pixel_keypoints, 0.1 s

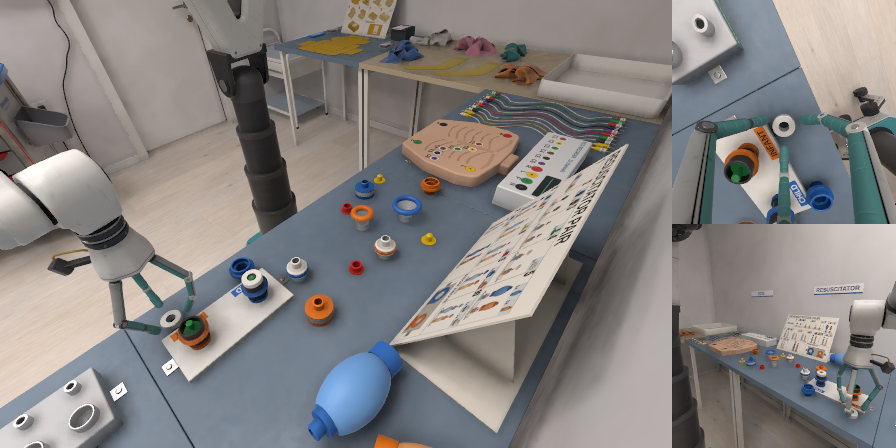R -319 168 599, 6 74 67, 18 -67 72, 53, tips 0 -33 199, 29 17 199, -28 17 199. Base. Camera 540, -6 -74 -67

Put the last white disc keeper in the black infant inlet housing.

R301572503321657505341611498t500500500i500501500m500500500 B500500500
